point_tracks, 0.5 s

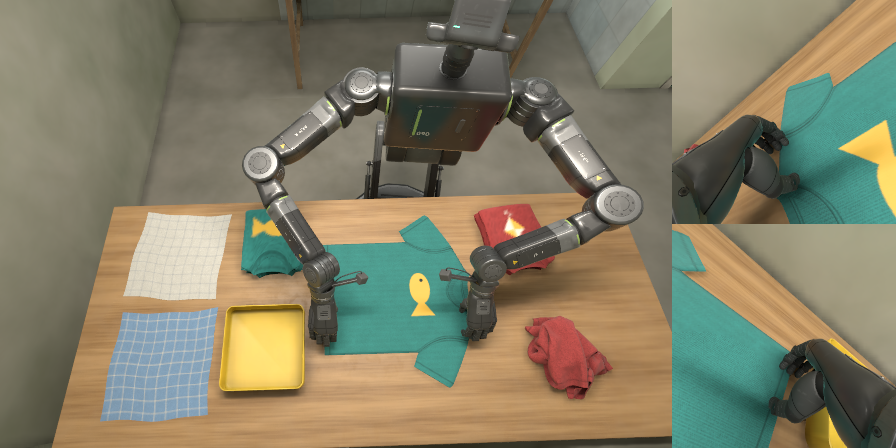R -16 288 1027, 1 42 91, 3 91 -42, 45, tips 15 17 124, 21 77 125, 4 77 125, -12 78 122, -28 80 109. L 365 275 1027, 1 42 91, -3 -91 42, 45, tips 15 -17 124, 21 -77 126, 4 -77 126, -12 -78 122, -28 -79 109. Base. Camera 1074, -1 -42 -91
0: (328.2, 316.6, 0.918)
1: (329.1, 312.8, 1.041)
2: (329.6, 336.2, 1.013)
3: (0.015, 0.017, 0.124)
4: (0.021, 0.077, 0.125)
5: (0.004, 0.077, 0.125)
6: (-0.012, 0.078, 0.122)
7: (-0.028, 0.080, 0.109)
10: (478.1, 311.3, 0.918)
11: (461.3, 308.3, 1.041)
12: (465.3, 331.5, 1.014)
13: (0.015, -0.017, 0.124)
14: (0.021, -0.077, 0.126)
15: (0.004, -0.077, 0.126)
16: (-0.012, -0.078, 0.122)
17: (-0.028, -0.079, 0.109)
base: (0.000, 0.000, 0.000)

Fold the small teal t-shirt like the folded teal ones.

0: (328.0, 316.8, 0.921)
1: (328.9, 312.9, 1.044)
2: (329.4, 336.3, 1.016)
10: (477.8, 311.6, 0.922)
11: (461.1, 308.6, 1.044)
12: (465.1, 331.7, 1.017)
14: (0.022, -0.077, 0.125)
16: (-0.012, -0.077, 0.122)
17: (-0.028, -0.080, 0.109)
